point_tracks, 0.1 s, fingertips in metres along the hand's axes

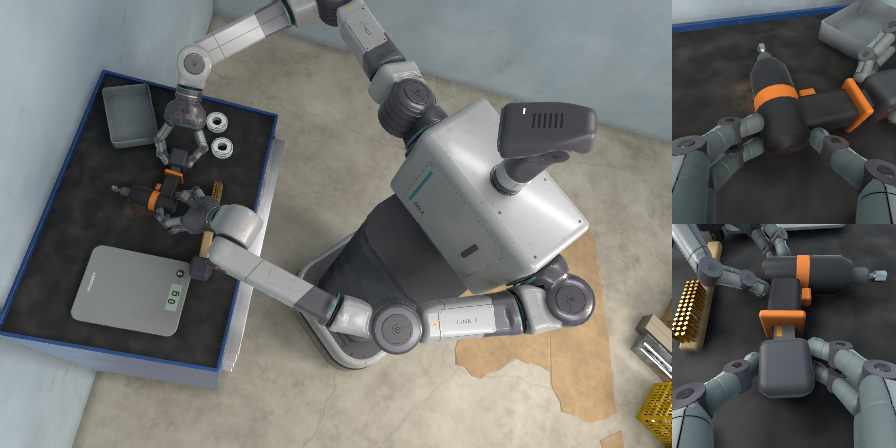R -382 -156 1186, -26 90 35, -96 -22 -16, 35, tips 0 -25 144, 12 27 146, -12 27 146. L -385 -42 1142, -80 -20 57, 48 -77 41, 38, tips 0 31 145, 12 -25 145, -12 -24 146. Camera 1142, 23 -35 -91
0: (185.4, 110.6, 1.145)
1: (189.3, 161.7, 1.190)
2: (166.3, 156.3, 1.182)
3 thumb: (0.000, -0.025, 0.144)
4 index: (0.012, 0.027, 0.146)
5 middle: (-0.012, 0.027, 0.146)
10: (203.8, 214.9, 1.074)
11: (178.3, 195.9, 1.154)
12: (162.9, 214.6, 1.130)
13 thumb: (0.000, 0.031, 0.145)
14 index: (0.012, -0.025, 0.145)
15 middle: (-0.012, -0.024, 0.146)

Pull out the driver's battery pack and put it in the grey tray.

0: (186.8, 104.1, 1.151)
1: (187.7, 154.4, 1.196)
2: (171.0, 150.4, 1.190)
3 thumb: (0.000, 0.014, 0.123)
4 index: (0.012, -0.006, 0.133)
5 middle: (-0.012, -0.007, 0.133)
10: (203.6, 216.7, 1.073)
11: (175.9, 200.2, 1.149)
12: (164.6, 214.2, 1.132)
13 thumb: (0.000, 0.007, 0.137)
14 index: (0.012, -0.016, 0.143)
15 middle: (-0.012, -0.014, 0.143)
